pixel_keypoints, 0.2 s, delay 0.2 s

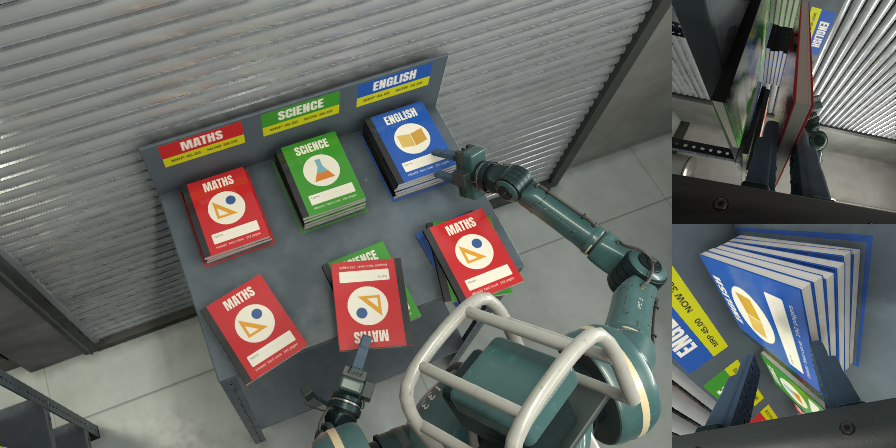R 239 -140 1550, -64 -26 72, 18 86 48, 46. L 61 247 1395, 32 -84 44, 3 -45 -89, 12. Base. Camera 2302, 2 -45 -90

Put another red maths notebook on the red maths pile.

R642425500 L513746486531662490530665482 B500500500
